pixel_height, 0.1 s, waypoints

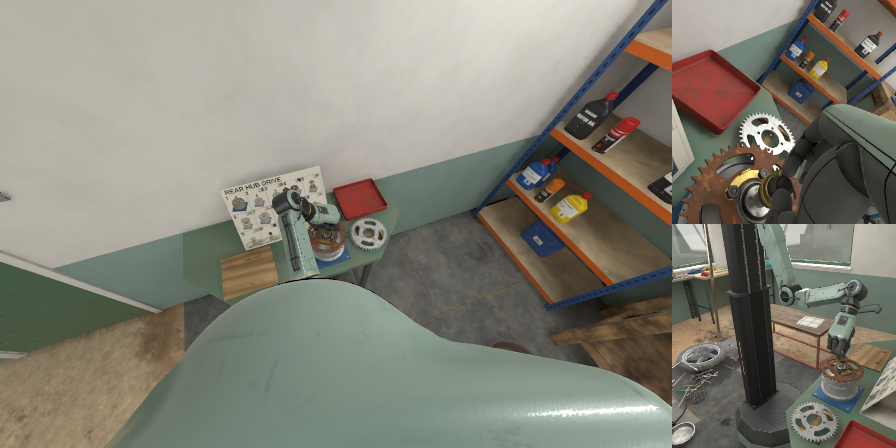R -38 795 490, 0 100 -1, 94 0 33, 7, tips 22 36 129, 24 73 131, 8 52 89, -13 49 79. Base. Head -14 58. Camera 993, 0 85 53, 100 0 0

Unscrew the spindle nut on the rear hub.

R326226198500445500493t500504499i501495498m500500497r500500496
